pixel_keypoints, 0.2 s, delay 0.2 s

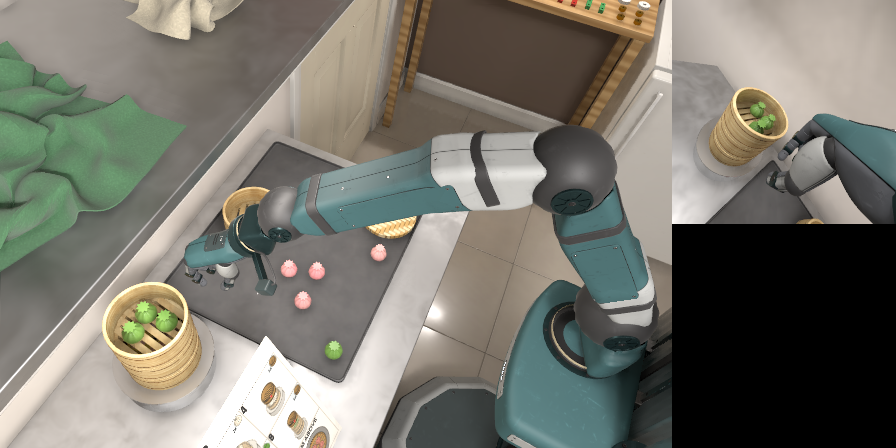R -206 98 870, -11 58 81, -98 -17 -1, 11, tips 15 28 125, 15 66 126, 6 44 74. Base. Camera 1016, 7 -58 -81

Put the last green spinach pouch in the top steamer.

R430552558438608551423603552t500500500i500501500m500500500 B500500500
